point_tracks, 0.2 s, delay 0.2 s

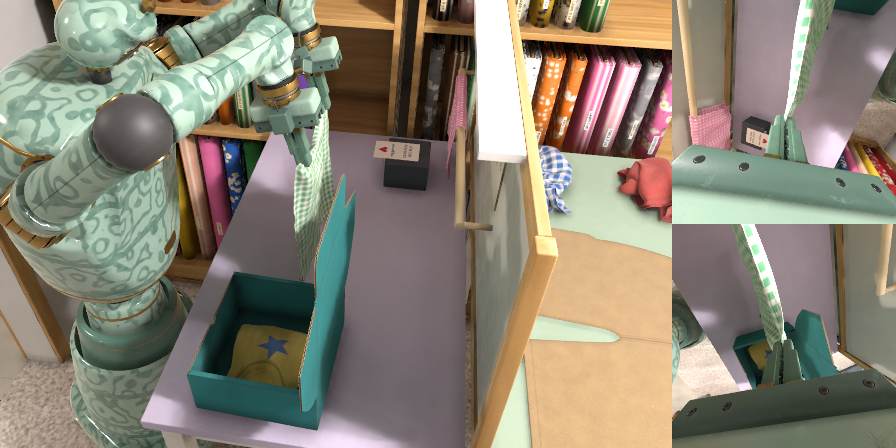R -57 -113 1037, 25 77 59, 95 -7 -31, 2. L -25 -241 1178, 26 77 59, -95 8 31, 3. Base. Camera 944, 0 -75 -66
0: (281.4, 96.5, 0.966)
1: (296.4, 158.6, 1.040)
2: (308.2, 157.3, 1.034)
10: (304.7, 44.5, 1.108)
11: (316.8, 102.5, 1.182)
12: (327.6, 100.8, 1.175)
base: (0.000, 0.000, 0.000)

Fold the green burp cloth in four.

0: (281.7, 96.5, 0.965)
1: (296.7, 158.7, 1.040)
2: (309.4, 157.0, 1.032)
10: (304.7, 44.5, 1.107)
11: (316.3, 102.5, 1.182)
12: (328.0, 100.6, 1.174)
